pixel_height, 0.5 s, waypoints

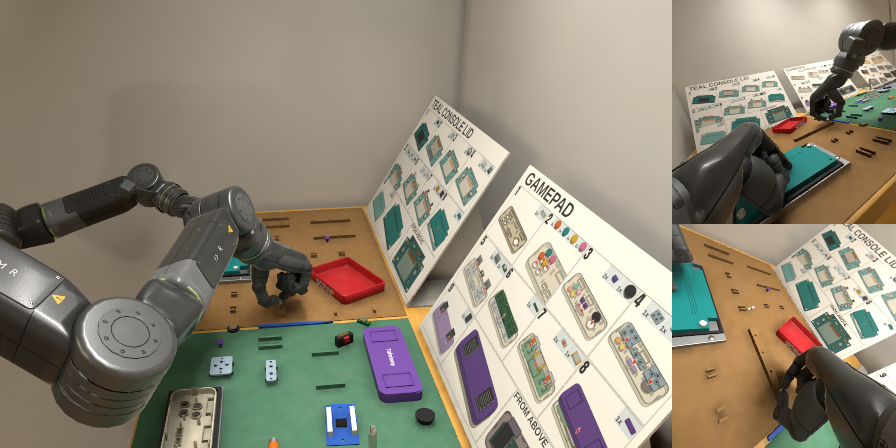R -95 523 856, 0 100 0, 72 0 69, 0, tips 18 35 106, 19 54 108, 6 45 62, -10 43 56, -22 42 51. L -227 513 1038, 40 76 -52, -86 51 9, 0, tips 21 -44 80, 17 -50 125, 6 -43 74, -10 -40 66, -22 -39 60. Base. Camera 538, 0 41 91, 100 1 0

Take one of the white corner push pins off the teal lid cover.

R280305011500499499501t500505497i501495497m500500500r500500500l500500500 L220251021500500501500t500500500i499495500m500500500r500500500l500500500 B500499500
